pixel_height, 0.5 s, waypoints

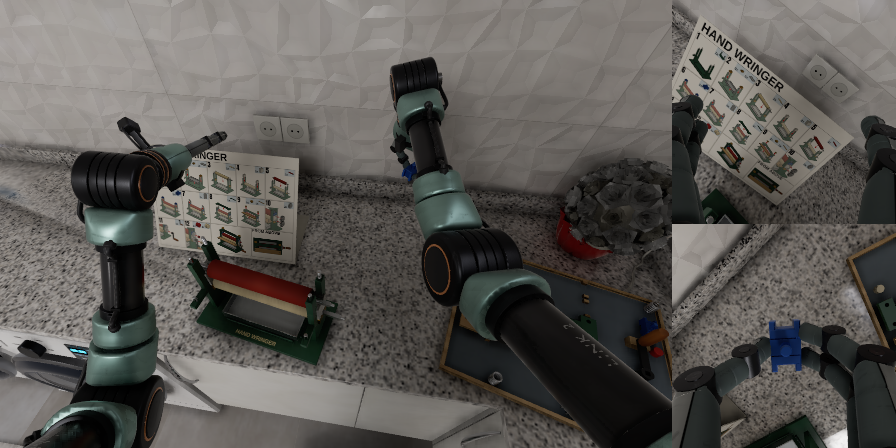R 177 464 577, 20 95 23, 67 4 -74, 19, tips 0 -17 145, 12 19 146, -12 19 146. L -288 372 499, -7 49 87, 87 -40 29, 126, tips 0 75 145, 12 -74 147, -12 -74 147. Base. Head 0 49. Camera 756, 0 75 66, 100 0 0

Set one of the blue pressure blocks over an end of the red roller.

R411167293500500500486t500519492i500484494m500484494 L187156385500500500500 B444553607 E499500
